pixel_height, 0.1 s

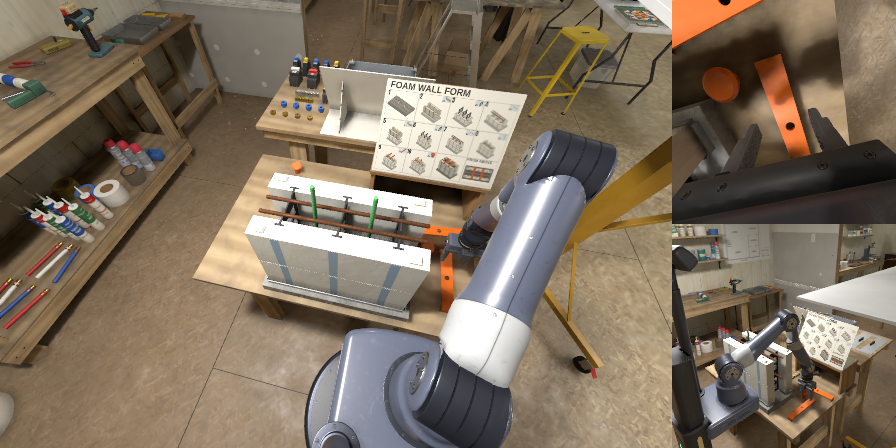R 400 813 406, 0 100 0, 98 0 -22, 62. Base. Head 13 56. Camera 908, 0 83 56, 100 0 0

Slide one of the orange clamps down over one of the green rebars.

R452259087500499500500 B500500500
